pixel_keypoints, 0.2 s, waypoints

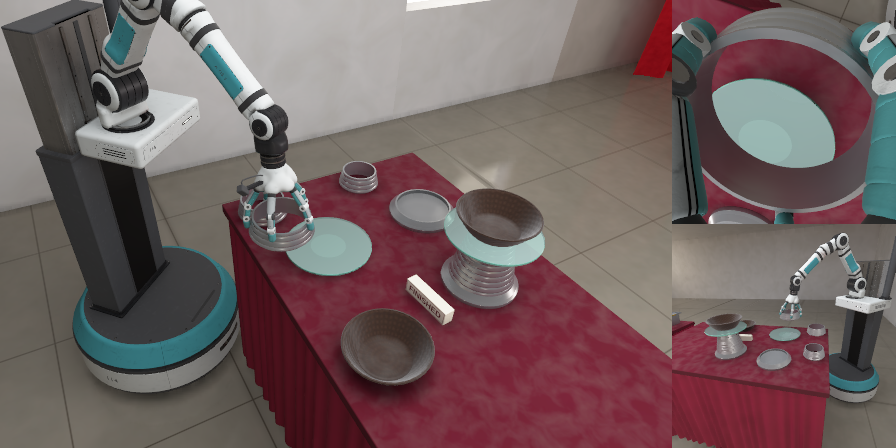R -141 -13 1286, 5 86 50, 14 -50 85, 152, tips 0 -83 148, 78 -24 148, 49 68 147, -50 69 147, -82 -26 148. Base. Camera 945, 5 -78 -63

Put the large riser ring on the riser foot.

R438426500435514505451469495t500533503i455522499m457451495r539447496l551526501 B505544469
